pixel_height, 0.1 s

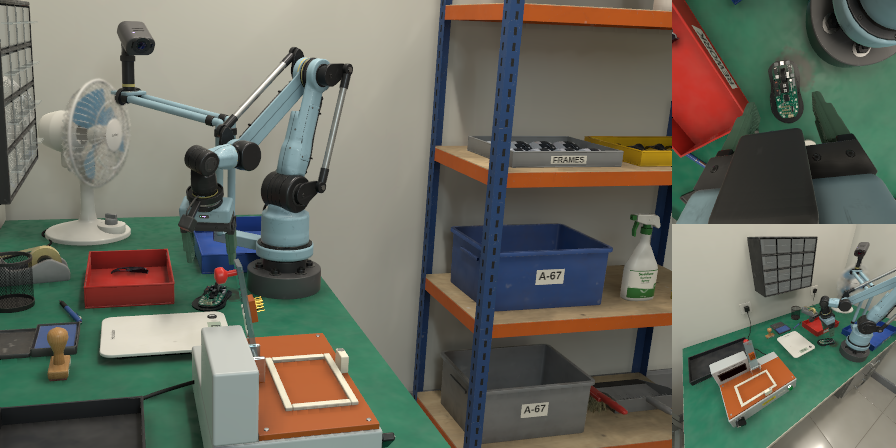R -230 451 1458, 3 95 32, 100 -2 -5, 72. Camera 549, 1 25 97, 100 -4 0

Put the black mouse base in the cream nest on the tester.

R212267069504504501500
